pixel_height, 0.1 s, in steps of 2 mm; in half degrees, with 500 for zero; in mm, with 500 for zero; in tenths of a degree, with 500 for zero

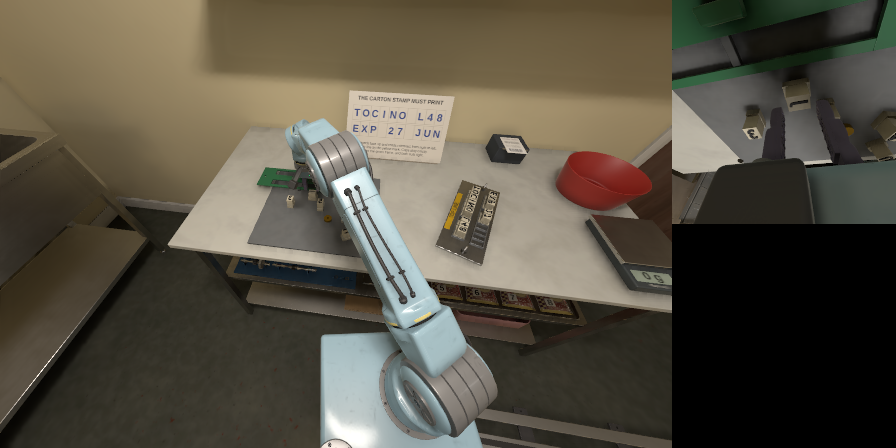R -103 583 646, -1 100 0, 99 1 -12, 33. Base. Camera 1450, 0 78 63, 100 0 0

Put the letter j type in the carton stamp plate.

R307187431500499500500 B500500500
